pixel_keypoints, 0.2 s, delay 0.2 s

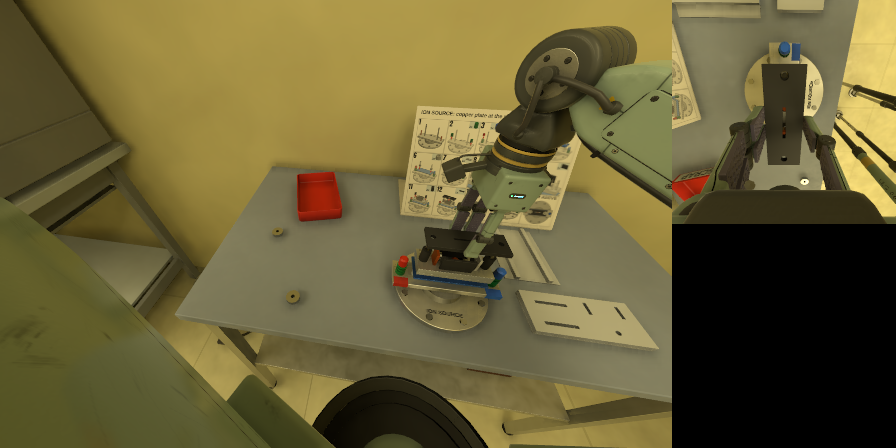R 233 21 405, 0 71 71, -15 70 -70, 47. Base. Head 33 45. Camera 1330, 0 -71 -71

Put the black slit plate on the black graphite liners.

R662442531625507516632543535 B500500500 E499500
